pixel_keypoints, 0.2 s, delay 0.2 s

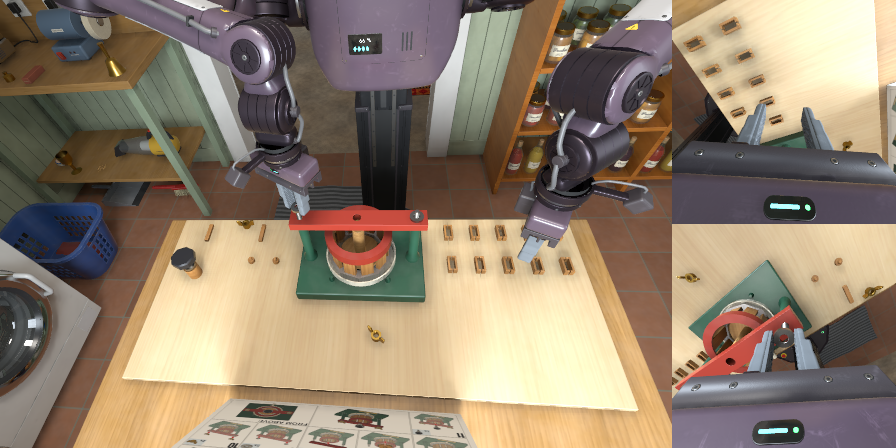R -73 -37 679, 11 60 79, -81 -41 42, 25. L 324 31 608, 11 60 79, -51 72 -47, 44. Base. Camera 728, -11 -60 -79

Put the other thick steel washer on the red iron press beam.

R446399505464473512456467497 L719455500687548500697506499 B500500500
